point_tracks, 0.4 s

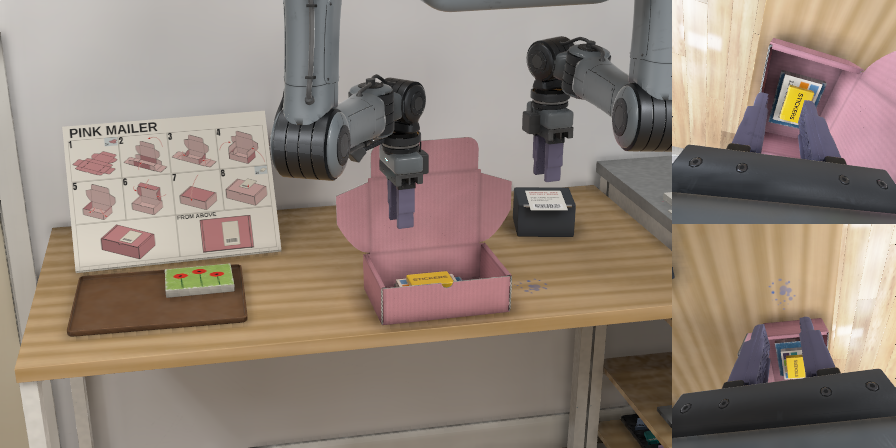R 385 -97 1864, 3 93 37, 26 35 -90, 35. L 114 -13 1783, 3 93 36, -26 -34 90, 35. Base. Camera 1585, -2 -93 -37
0: (548.8, 106.3, 1.820)
1: (539.3, 165.7, 1.889)
2: (552.6, 174.6, 1.840)
10: (399.6, 149.8, 1.739)
11: (395.2, 210.3, 1.808)
12: (405.1, 221.0, 1.758)
base: (0.000, 0.000, 0.000)

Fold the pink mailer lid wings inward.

0: (518.8, 100.8, 1.841)
1: (510.8, 159.9, 1.910)
2: (521.9, 168.6, 1.860)
10: (354.0, 123.5, 1.767)
11: (352.0, 184.2, 1.835)
12: (359.1, 193.9, 1.785)
